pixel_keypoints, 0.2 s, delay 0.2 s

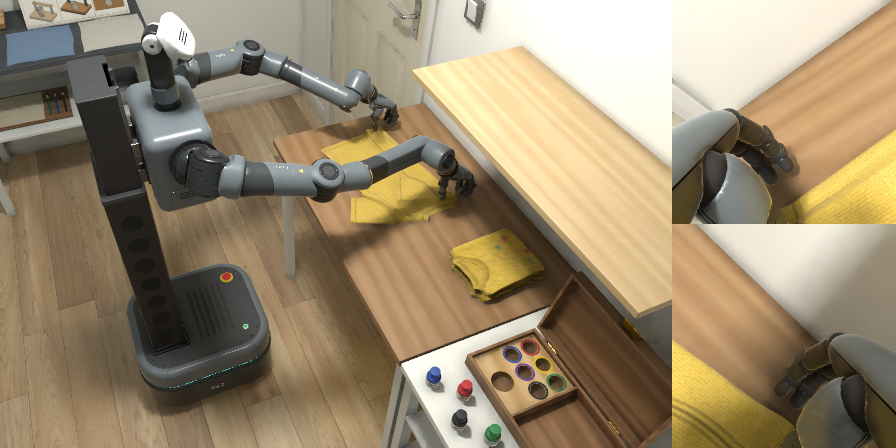R 358 -101 1868, -4 70 72, 85 -35 40, 47, tips 17 15 124, 26 79 125, 6 79 125, -15 79 121. L 164 -343 2089, -2 69 72, -86 36 -37, 47, tips 17 -15 124, 26 -79 125, 6 -79 125, -15 -79 121. Base. Camera 1300, 3 -69 -72

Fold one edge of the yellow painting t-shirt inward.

R624399497609448498623439496t500500500i500500500m500500500r500500500 L552300496t500500500i500500500m500499500r500500500 B500500500
